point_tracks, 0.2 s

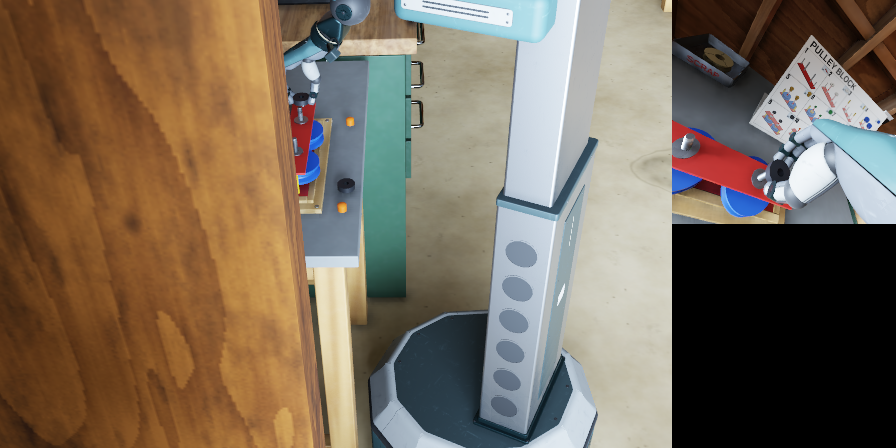R -73 -260 1688, 6 77 63, -94 -17 30, 27, tips 16 24 124, 24 66 125, 6 67 125. Base. Camera 1847, -6 -77 -63
0: (294.2, 42.9, 1.612)
1: (310.2, 97.6, 1.681)
2: (288.9, 94.7, 1.695)
3: (0.016, 0.024, 0.124)
4: (0.024, 0.066, 0.125)
5: (0.006, 0.067, 0.125)
base: (0.000, 0.000, 0.000)

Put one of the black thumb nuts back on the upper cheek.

0: (292.1, 44.4, 1.612)
1: (304.6, 98.6, 1.683)
2: (290.1, 96.6, 1.692)
3: (0.016, 0.038, 0.121)
4: (0.023, 0.059, 0.124)
5: (0.006, 0.061, 0.123)
